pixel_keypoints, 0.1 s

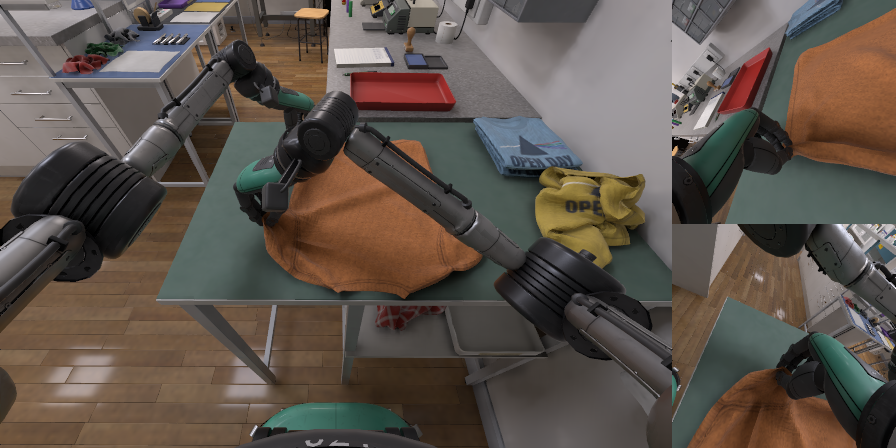R -116 -7 464, -3 62 78, -94 -28 19, 0, tips 16 43 122, 20 58 125, 4 56 124, -12 54 122, -28 55 109. L -75 -202 652, 5 61 79, -84 45 -29, 0, tips 17 -44 122, 21 -57 125, 4 -54 123, -12 -51 122, -28 -54 109. Base. Head 0 45. Camera 1314, 0 -63 -78

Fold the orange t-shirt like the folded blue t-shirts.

R425403481444491484433486485t501514494i500489496m500497499r500500500 L463298494467374496475370496t501485493i499513495m500502499r500500500l500499500 B500500500 E500500
